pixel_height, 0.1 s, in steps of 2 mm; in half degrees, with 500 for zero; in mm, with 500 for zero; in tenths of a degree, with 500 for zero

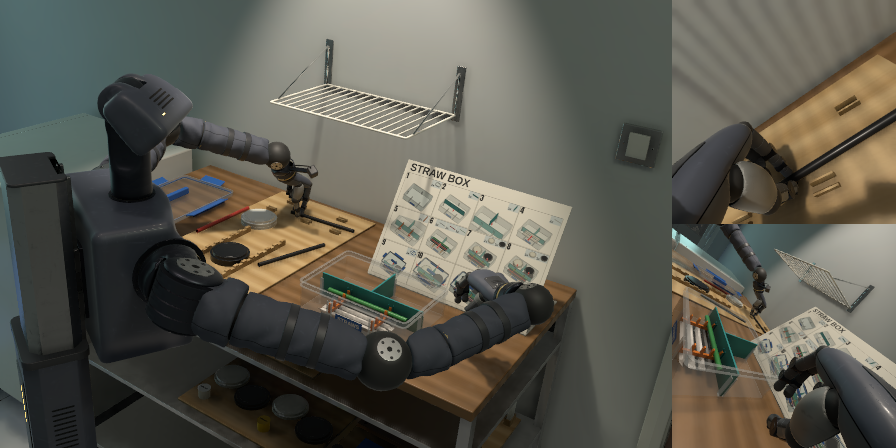R 313 789 1307, -16 87 47, -29 -50 82, 26, tips 15 26 124, 24 67 125, 6 67 125, -10 40 66, -22 39 59. L -50 881 1934, 0 100 0, -50 0 -87, 0, tips 15 -37 125, 16 -57 126, 7 -44 68, -10 -40 60, -21 -40 55. Base. Camera 1705, 3 43 90, 100 -6 0

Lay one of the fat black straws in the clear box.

R465306458500500500501t500500500i501501500m500500500r500500500l500500500 L299210412500500500501t501492498i501508497m500500498r500499499l500500499 B500500500
